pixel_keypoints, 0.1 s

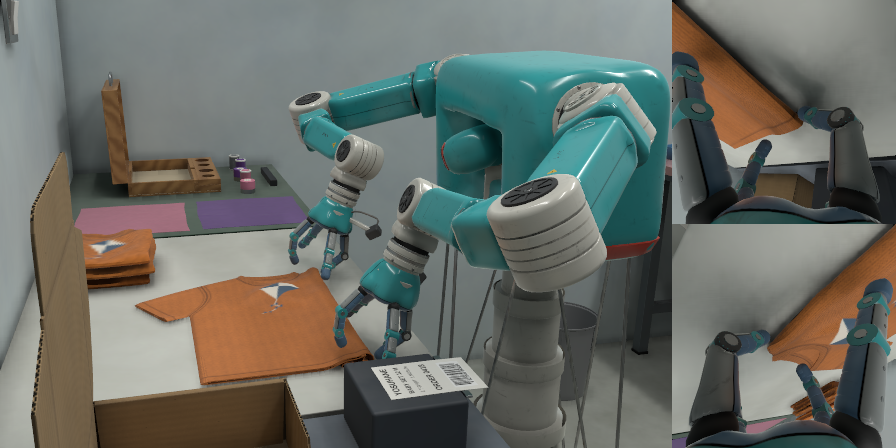R -46 73 1357, -41 90 14, -87 -35 -34, 46, tips 0 -29 123, 94 0 111, 0 30 123, -94 0 111. L 37 170 1034, -42 90 15, 87 36 34, 46, tips 0 29 123, 96 0 109, 0 -30 123, -96 0 108. Base. Camera 484, 0 -96 -28

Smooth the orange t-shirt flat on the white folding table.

R501470500489565499460549500t500500500i502500498m500500500r497500497 L563566501544688500507669501t500501500i501500500m500500500r500500500 B500500500
